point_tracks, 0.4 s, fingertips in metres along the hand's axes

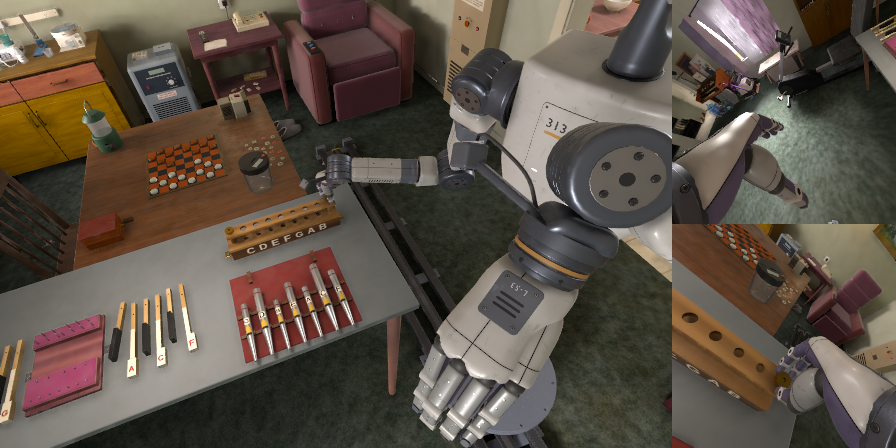R -29 -86 1307, 9 66 74, -40 -66 64, 15, tips 10 32 123, 22 62 125, -1 61 125, -10 43 56, -22 41 51. L 128 141 397, 10 67 74, 74 -54 40, 96, tips 15 12 123, 21 -106 124, 4 -106 125, -13 -107 122, -28 -104 102. Base. Camera 1816, -10 -67 -74
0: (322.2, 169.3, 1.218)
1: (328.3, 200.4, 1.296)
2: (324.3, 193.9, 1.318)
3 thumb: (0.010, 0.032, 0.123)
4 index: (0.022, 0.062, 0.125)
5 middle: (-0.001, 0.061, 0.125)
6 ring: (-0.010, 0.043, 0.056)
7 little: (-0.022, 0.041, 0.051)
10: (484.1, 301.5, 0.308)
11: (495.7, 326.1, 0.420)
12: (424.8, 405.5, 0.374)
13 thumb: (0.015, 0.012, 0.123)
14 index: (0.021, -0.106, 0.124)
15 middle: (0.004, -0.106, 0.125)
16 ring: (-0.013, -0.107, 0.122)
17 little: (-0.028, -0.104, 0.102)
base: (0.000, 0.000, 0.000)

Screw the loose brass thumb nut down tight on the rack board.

0: (322.7, 169.2, 1.218)
1: (327.5, 198.9, 1.301)
2: (326.6, 194.8, 1.314)
3 thumb: (0.020, 0.070, 0.103)
4 index: (0.020, 0.040, 0.115)
5 middle: (0.005, 0.039, 0.112)
6 ring: (-0.010, 0.043, 0.055)
7 little: (-0.021, 0.041, 0.051)
10: (485.9, 301.1, 0.308)
11: (496.9, 325.9, 0.420)
12: (426.1, 405.2, 0.374)
